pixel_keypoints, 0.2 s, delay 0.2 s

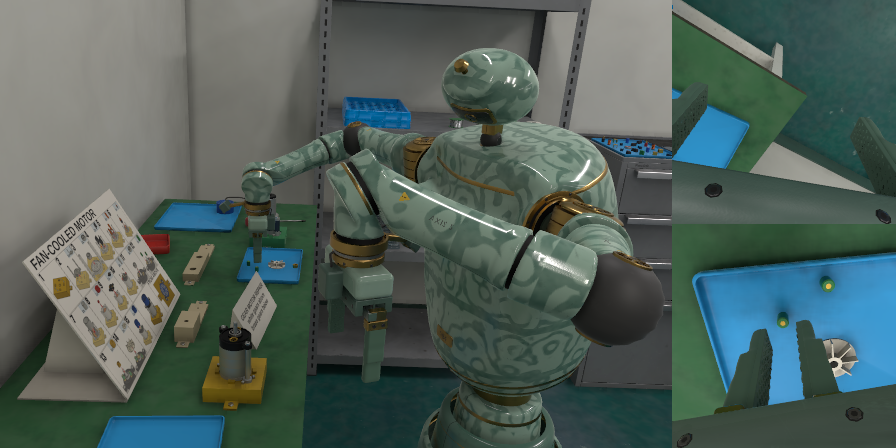R -208 84 1600, -4 94 34, -14 -34 93, 20. L 21 155 771, -5 94 33, 34 33 -88, 110. Base. Camera 672, 5 -94 -33

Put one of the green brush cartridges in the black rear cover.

R422495504 L521551500 B500500500
